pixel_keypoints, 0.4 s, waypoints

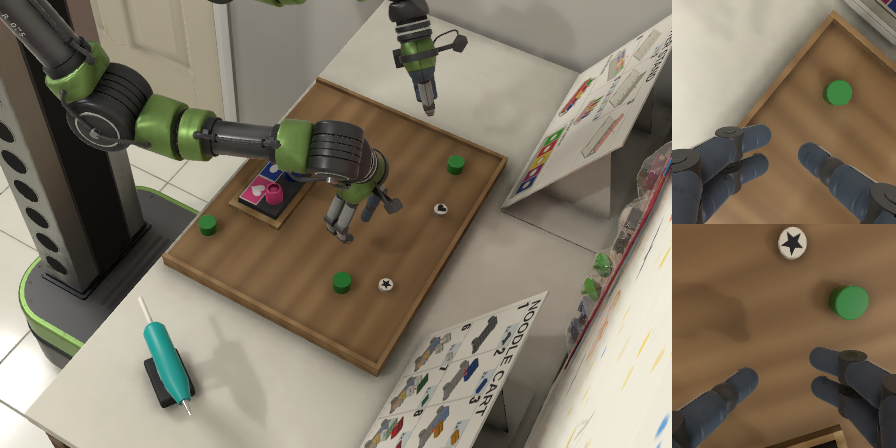R 32 -2 1392, -8 62 78, -69 53 -49, 36, tips 0 -27 145, 12 26 147, -12 26 147. L 167 -223 1514, 22 57 79, 8 80 -60, 19, tips 0 19 146, 12 -18 147, -12 -18 146. Base. Camera 1201, 3 -60 -80

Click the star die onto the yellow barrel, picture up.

R556500487561554489535582489t500500500i500500500m500500500 L581244500592329499589303501t500500500i500499500m500500500 B500500500
